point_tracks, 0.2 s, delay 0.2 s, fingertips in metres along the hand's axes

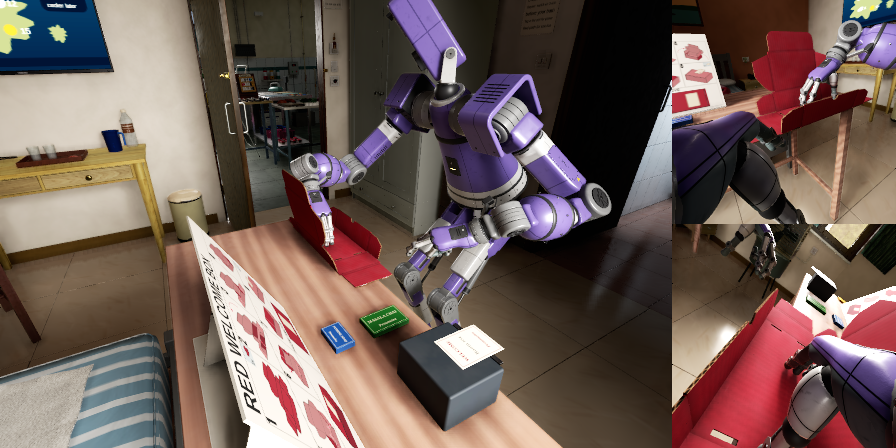R -42 32 1056, 2 91 40, 39 37 -84, 96, tips 16 -8 123, 21 106 124, 4 107 125, -13 107 122. L 254 75 918, -26 55 80, 96 8 26, 96, tips 15 11 123, 23 -101 126, 6 -106 125, -10 -40 66. Base. Camera 1254, -2 -90 -43
0: (320.4, 197.1, 1.008)
1: (315.5, 226.1, 1.105)
2: (328.7, 240.5, 1.007)
3 thumb: (0.016, -0.008, 0.123)
4 index: (0.021, 0.106, 0.124)
5 middle: (0.004, 0.107, 0.125)
6 ring: (-0.013, 0.107, 0.122)
10: (451.1, 226.8, 0.822)
11: (446.2, 251.5, 0.933)
12: (408.5, 249.0, 0.903)
13 thumb: (0.015, 0.011, 0.123)
14 index: (0.023, -0.101, 0.126)
15 middle: (0.006, -0.106, 0.125)
16 ring: (-0.010, -0.040, 0.066)
base: (0.000, 0.000, 0.000)

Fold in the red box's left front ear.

0: (320.9, 200.8, 1.011)
1: (315.9, 228.3, 1.111)
2: (329.1, 244.0, 1.015)
3 thumb: (0.017, -0.008, 0.123)
4 index: (0.021, 0.107, 0.124)
5 middle: (0.004, 0.105, 0.126)
10: (433.9, 229.6, 0.805)
11: (420.1, 248.4, 0.920)
12: (395.0, 252.6, 0.882)
13 thumb: (0.015, -0.010, 0.125)
14 index: (0.023, -0.089, 0.125)
15 middle: (0.006, -0.086, 0.125)
